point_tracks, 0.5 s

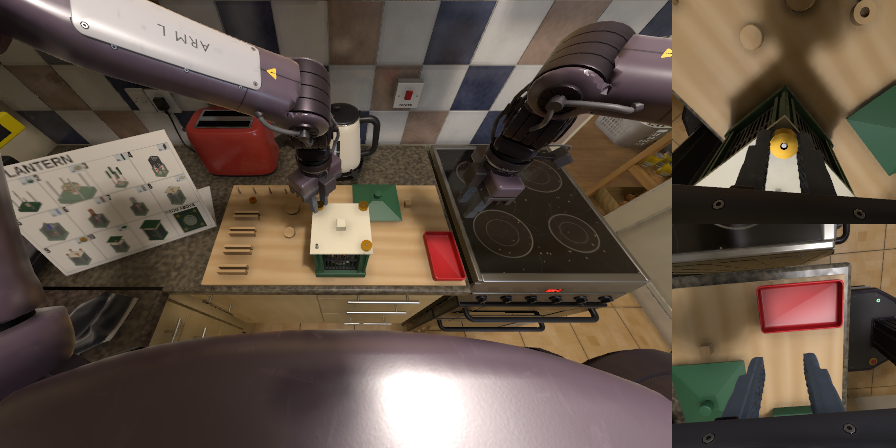R 297 -42 506, 0 54 84, 0 84 -54, 34. L -42 -50 549, 0 54 84, 70 -60 38, 22. Base. Head 0 57. Camera 628, 0 -54 -84
0: (499.3, 163.9, 0.405)
1: (462.7, 195.1, 0.521)
2: (470.3, 214.1, 0.492)
10: (313.9, 165.9, 0.448)
11: (324.1, 197.9, 0.557)
12: (311.5, 207.7, 0.541)
base: (0.000, 0.000, 0.000)
head: (0.001, 0.999)

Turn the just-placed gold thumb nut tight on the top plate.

0: (499.4, 164.1, 0.405)
1: (462.8, 195.3, 0.521)
2: (470.4, 214.3, 0.492)
10: (314.1, 166.1, 0.449)
11: (326.5, 197.2, 0.559)
12: (308.9, 209.2, 0.539)
head: (0.004, 0.998)
